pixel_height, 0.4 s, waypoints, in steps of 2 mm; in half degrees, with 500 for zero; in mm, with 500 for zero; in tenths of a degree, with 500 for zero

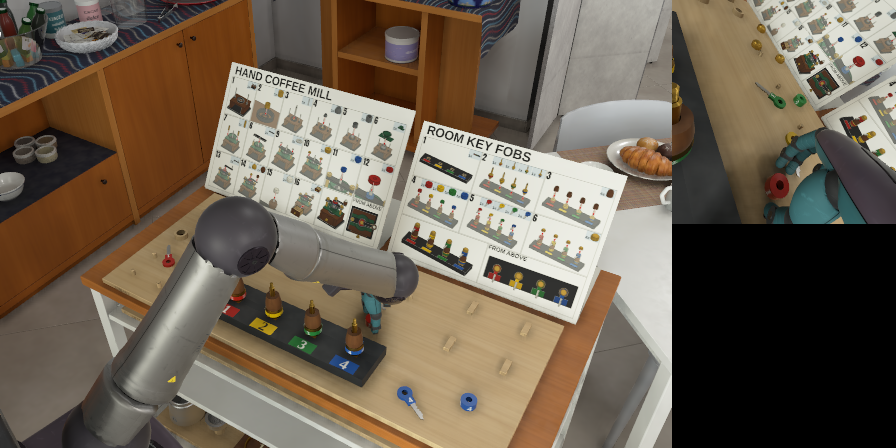R 59 934 909, 0 100 0, -10 0 100, 41, tips 15 19 124, 24 75 125, 6 75 125, -10 40 66, -22 39 59. Base. Camera 1783, -1 61 79, 100 1 0

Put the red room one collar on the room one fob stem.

R372316423500500500494t500505500i500495500m500495500r500500500l501500500 B500500500
